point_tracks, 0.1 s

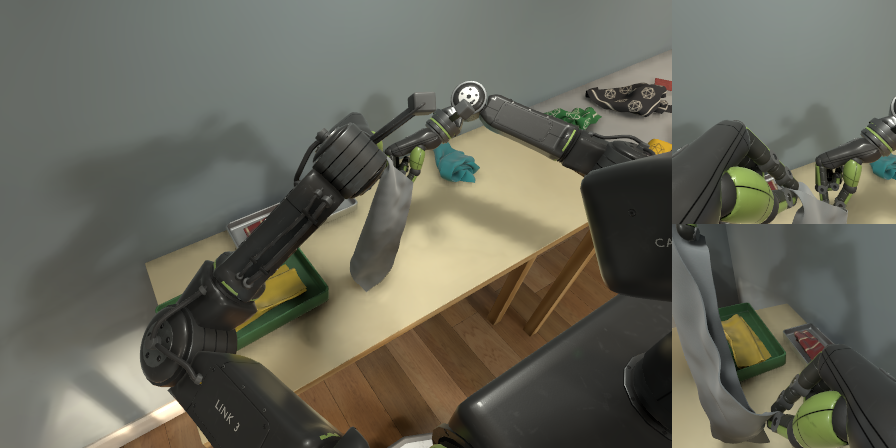R 126 -65 818, -15 97 20, -98 -17 11, 0, tips 16 40 125, 17 51 126, 6 45 63, -10 43 56, -22 42 51. L 69 -111 652, 45 24 86, 44 78 -45, 0, tips 11 -41 125, 19 -50 125, 6 -45 62, -10 -43 56, -22 -42 51. Base. Camera 1515, -2 -68 -74
0: (407.5, 131.6, 0.794)
1: (401.6, 191.9, 0.817)
2: (391.9, 190.3, 0.819)
3: (0.016, 0.040, 0.125)
4: (0.017, 0.051, 0.126)
5: (0.006, 0.045, 0.063)
6: (-0.010, 0.043, 0.056)
7: (-0.022, 0.042, 0.051)
10: (345.7, 120.8, 0.549)
11: (380.2, 159.2, 0.647)
12: (374.3, 150.6, 0.656)
13: (0.011, -0.041, 0.125)
14: (0.019, -0.050, 0.125)
15: (0.006, -0.045, 0.062)
16: (-0.010, -0.043, 0.056)
17: (-0.022, -0.042, 0.051)
base: (0.000, 0.000, 0.000)

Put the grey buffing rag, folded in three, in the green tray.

0: (410.0, 130.6, 0.793)
1: (403.1, 190.9, 0.816)
2: (393.3, 189.1, 0.819)
3: (0.016, 0.053, 0.120)
4: (0.019, 0.040, 0.121)
5: (0.007, 0.045, 0.063)
6: (-0.011, 0.043, 0.056)
7: (-0.021, 0.041, 0.051)
10: (345.6, 120.7, 0.549)
11: (380.2, 159.2, 0.647)
12: (374.2, 150.6, 0.656)
13: (0.016, -0.056, 0.120)
14: (0.019, -0.036, 0.119)
15: (0.006, -0.045, 0.063)
16: (-0.010, -0.043, 0.055)
17: (-0.021, -0.042, 0.052)
